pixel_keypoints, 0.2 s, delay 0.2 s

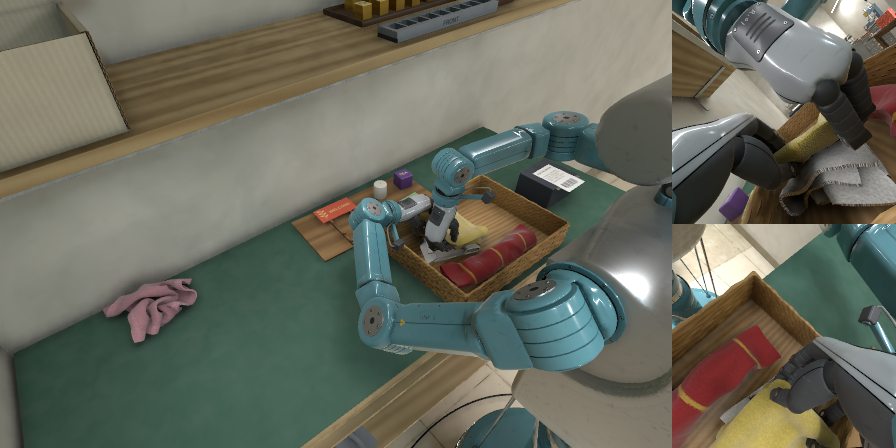R 286 44 1025, 50 41 77, -67 75 4, 5, tips 16 38 124, 21 58 125, 5 57 124. L 245 -6 1092, 49 42 77, -67 74 2, 6, tips 17 -40 122, 21 -61 125, 4 -62 125. Base. Camera 794, -6 -75 -66

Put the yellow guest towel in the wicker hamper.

R598495499615521499610528499t501513495i500489496m500498499 L575465499587500498592492499t499490497i500511496m500504499
